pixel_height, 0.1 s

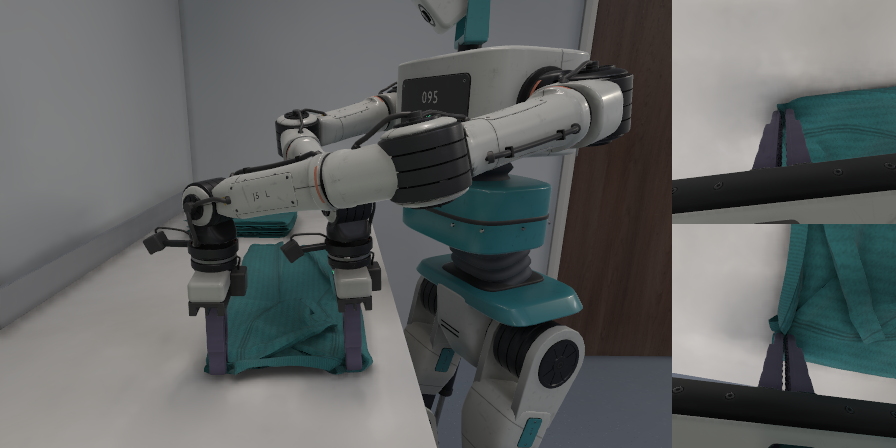R 29 382 601, 5 100 3, -7 -3 100, 4. L -180 382 587, -4 100 4, -8 -4 100, 6. Base. Camera 399, 0 26 97, 100 -1 0

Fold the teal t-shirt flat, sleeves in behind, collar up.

R352359013501500500499 L219363015500500500501 B500500500
